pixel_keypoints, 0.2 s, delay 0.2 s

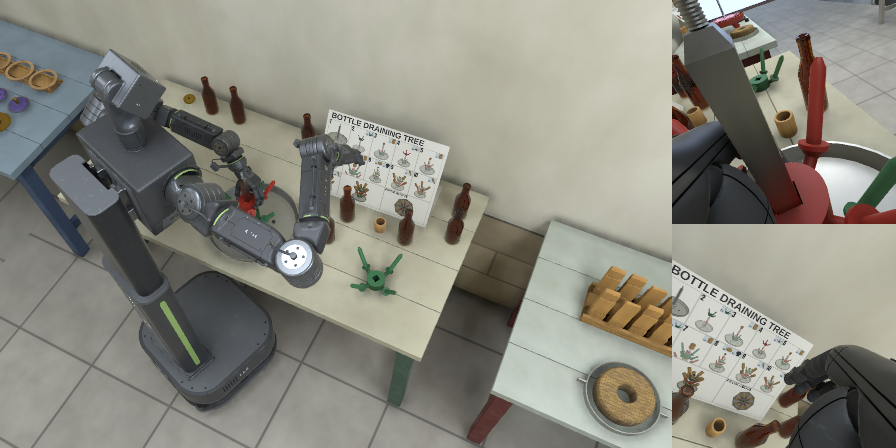R 15 -150 1633, 1 54 84, 70 -60 38, 81, tips 13 -10 103, 18 89 104, 3 90 105, -11 90 102, -24 88 86. L -289 -74 1944, -15 81 57, -92 -33 22, 57, tips 11 -4 104, 19 -73 105, 5 -74 105, -8 -36 47, -18 -35 43. Base. Camera 1727, -1 -54 -84

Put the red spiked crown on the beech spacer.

R504374500492433500517402500 L413409489398449491424464488t501512499i500487500m500487500r500502503l500501503 B500500500
